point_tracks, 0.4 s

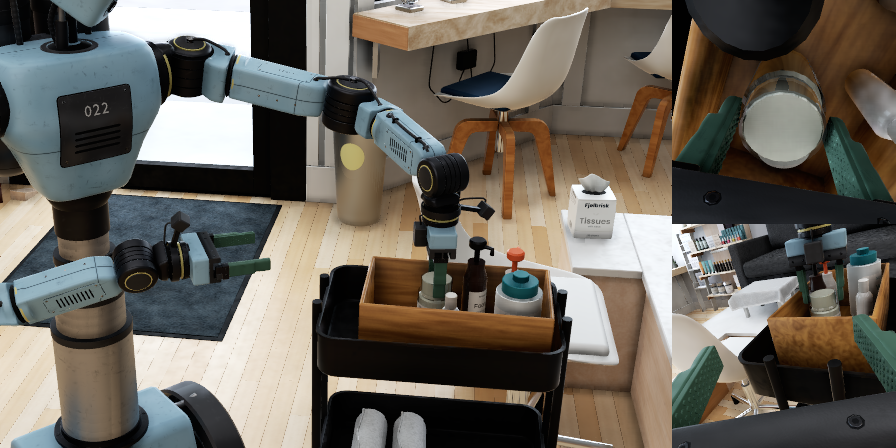R -140 47 1790, 95 -11 29, 31 40 -86, 100. L 181 103 1852, -1 90 43, 3 43 -90, 63. Camera 1683, 1 -91 -42
0: (186.2, 258.5, 1.755)
1: (246.3, 235.9, 1.842)
2: (263.2, 264.7, 1.739)
10: (439.1, 220.2, 1.800)
11: (438.2, 291.6, 1.815)
12: (432.9, 269.4, 1.890)

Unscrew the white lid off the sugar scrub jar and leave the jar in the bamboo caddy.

0: (186.1, 258.6, 1.755)
1: (246.3, 235.9, 1.842)
2: (263.1, 264.7, 1.739)
10: (439.4, 213.6, 1.794)
11: (438.7, 286.0, 1.807)
12: (433.0, 262.5, 1.886)
